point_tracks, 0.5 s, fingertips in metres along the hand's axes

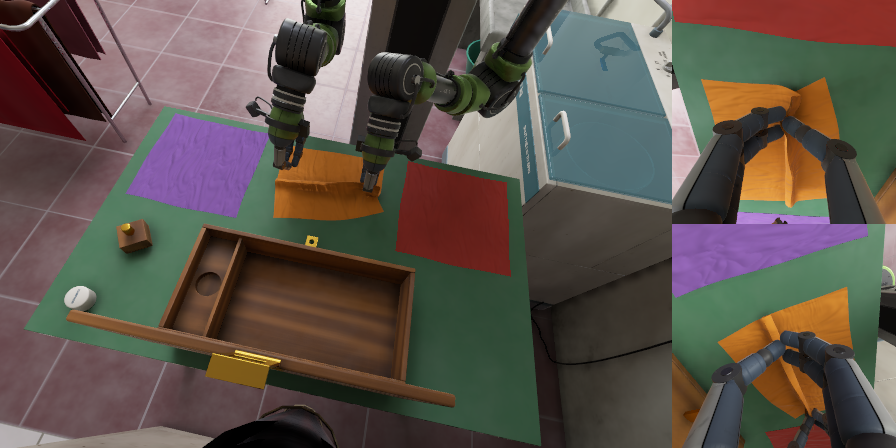R -103 -136 734, -8 47 88, 37 -80 47, 0, tips 0 -7 145, 12 5 144, -12 5 145. L 73 -93 753, -7 47 88, -21 86 -47, 0, tips 0 7 145, 12 -6 145, -12 -6 145. Base. Camera 651, 8 -47 -88
0: (285.1, 120.0, 0.629)
1: (285.9, 164.1, 0.730)
2: (289.9, 157.5, 0.739)
3 thumb: (0.000, -0.007, 0.145)
4 index: (0.012, 0.005, 0.144)
5 middle: (-0.012, 0.005, 0.145)
10: (377.3, 145.4, 0.647)
11: (366.7, 184.8, 0.749)
12: (368.2, 177.7, 0.758)
13 thumb: (0.000, 0.007, 0.145)
14 index: (0.012, -0.006, 0.145)
15 middle: (-0.012, -0.006, 0.145)
base: (0.000, 0.000, 0.000)

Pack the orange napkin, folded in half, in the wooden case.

0: (285.1, 120.1, 0.629)
1: (285.9, 164.1, 0.730)
2: (289.9, 157.6, 0.739)
3 thumb: (0.000, -0.012, 0.145)
4 index: (0.012, 0.010, 0.145)
5 middle: (-0.012, 0.011, 0.146)
10: (377.1, 146.6, 0.656)
11: (366.5, 185.8, 0.757)
12: (367.9, 178.7, 0.766)
13 thumb: (0.000, 0.013, 0.145)
14 index: (0.012, -0.011, 0.146)
15 middle: (-0.012, -0.011, 0.146)
